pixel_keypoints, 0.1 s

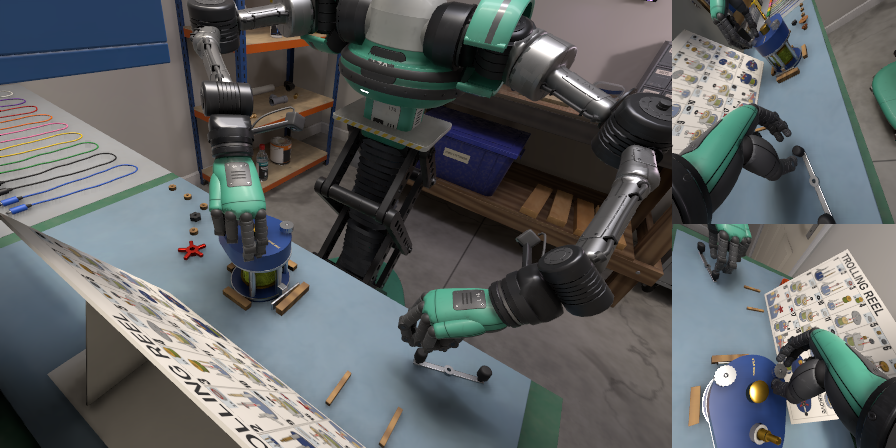R -137 31 550, -13 80 59, 33 60 -73, 26, tips 15 26 124, 24 67 125, 6 67 126, -10 41 62, -22 39 57. L 145 179 528, -15 78 61, 96 26 -10, 31, tips 15 -24 124, 24 -70 126, 6 -70 125, -10 -40 66, -22 -39 59. Base. Camera 525, 12 -79 -60

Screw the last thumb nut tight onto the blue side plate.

R412431501408518492421539509t500500500i500499500m500500500r500500502l501500502 L620594500609679499575663500t500500500i500500500m500500500r500500500l500500500 B500500500
